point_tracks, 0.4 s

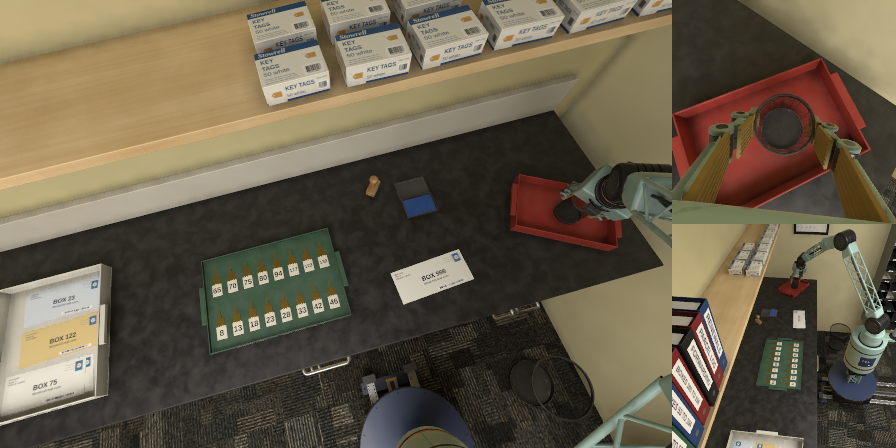R 764 -64 972, 37 6 93, 69 65 -32, 77. Camera 1900, -6 -39 -92
0: (596.2, 196.9, 0.860)
1: (566.1, 192.6, 0.987)
2: (595.5, 212.4, 0.956)

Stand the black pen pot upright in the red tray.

0: (594.8, 197.8, 0.866)
1: (561.1, 190.8, 0.997)
2: (598.4, 216.0, 0.957)
